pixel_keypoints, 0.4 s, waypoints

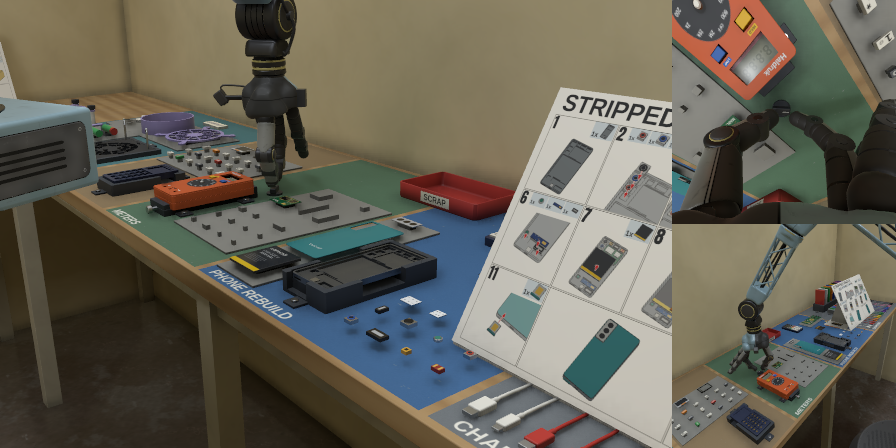R -113 -96 1394, 2 95 32, 16 -32 93, 13, tips 0 -19 176, 30 121 161, 0 17 178, -30 121 161. Camera 390, -2 -95 -32

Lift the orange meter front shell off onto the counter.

R435319499436419501440413497t500500500i500505496m500499500r500504496
